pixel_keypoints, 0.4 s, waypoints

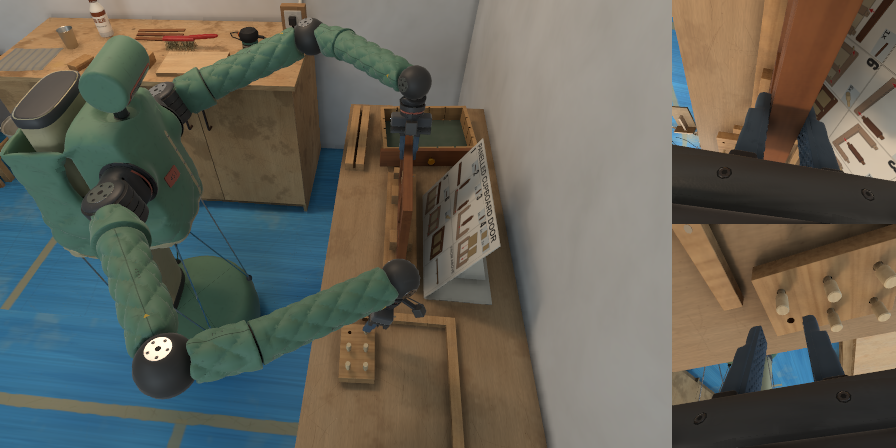R 83 247 1114, -28 61 75, -11 75 -65, 34. L 210 -202 1273, 0 84 55, 99 6 -10, 24. Base. Camera 1096, -3 -66 -75

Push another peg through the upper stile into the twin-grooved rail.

R547622530532640527530667528 L574337501574397502567396500 B500500500
